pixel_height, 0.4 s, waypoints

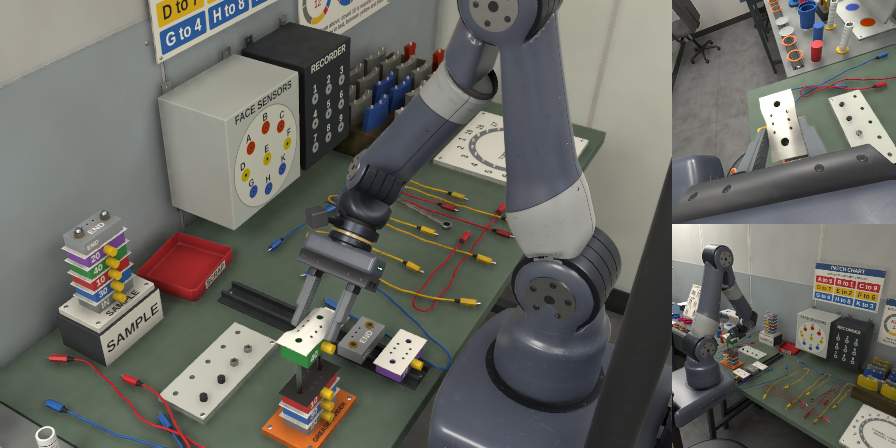R -21 766 806, -38 71 -59, -85 -1 53, 44. Base. Camera 943, 1 59 81, 100 -1 0

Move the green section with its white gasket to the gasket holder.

R308280207500499500491 B500500500
